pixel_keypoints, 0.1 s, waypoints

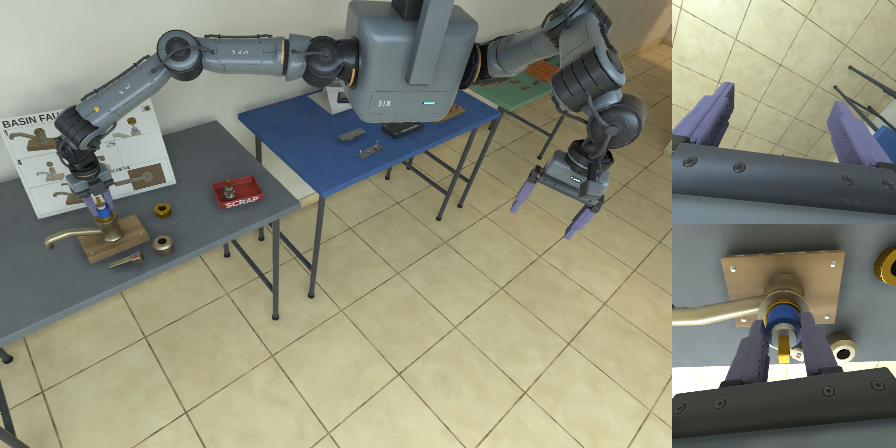R -656 -48 1144, -11 69 71, 67 -47 57, 34. L 391 -12 773, -19 70 69, -84 -48 25, 94. Base. Camera 993, 11 -69 -71

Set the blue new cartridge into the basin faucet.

R254427508264480515271475499
